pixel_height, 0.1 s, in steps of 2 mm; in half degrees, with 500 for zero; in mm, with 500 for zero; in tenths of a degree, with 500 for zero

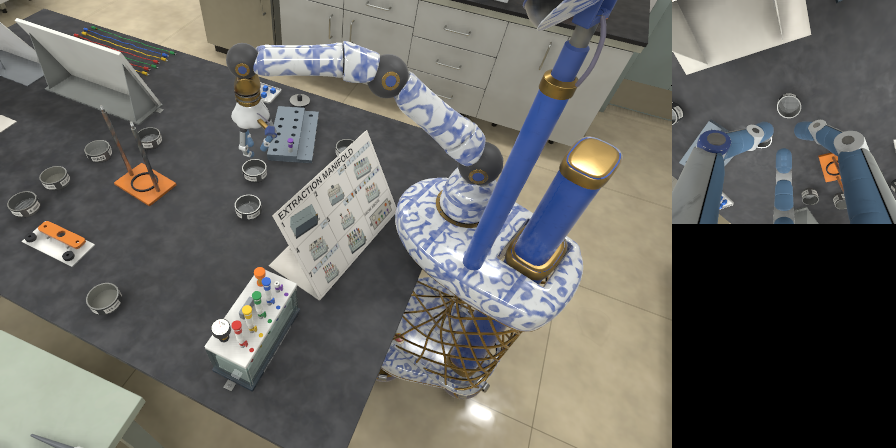R -186 804 903, -1 100 1, -99 0 -14, 27, tips 0 -22 146, 18 11 147, -19 11 147. Base. Camera 1924, 3 78 63, 100 -4 0

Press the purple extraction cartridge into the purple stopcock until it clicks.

R254146560500500500501t500501499i500500499m500500500 B501499492
